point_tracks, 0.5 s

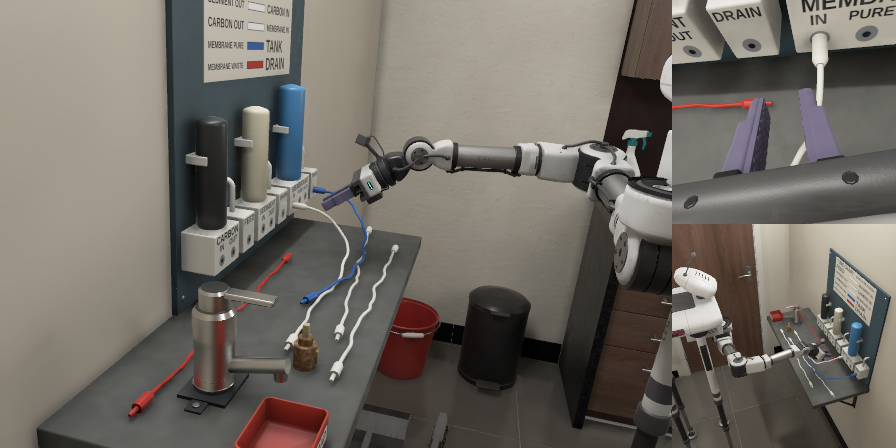R -16 -48 1231, -86 46 22, 8 -30 95, 25. Camera 466, 7 -95 -31
0: (375.3, 175.6, 1.205)
1: (326.8, 204.2, 1.210)
2: (328.6, 198.8, 1.253)

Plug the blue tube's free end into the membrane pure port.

0: (372.0, 181.6, 1.164)
1: (328.1, 217.2, 1.133)
2: (321.6, 210.6, 1.173)
